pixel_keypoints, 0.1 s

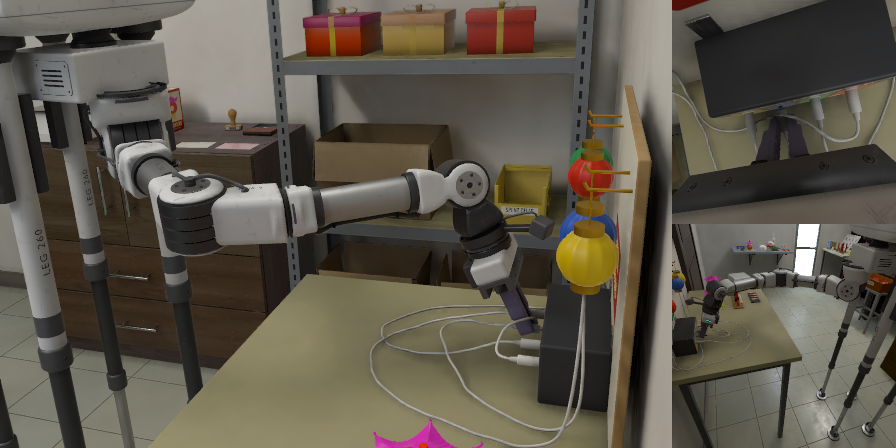R 271 141 1008, 45 88 18, -33 35 -88, 11. Base. Camera 1341, -5 -94 -34

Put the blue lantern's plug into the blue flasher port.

R658537498693641492692651502
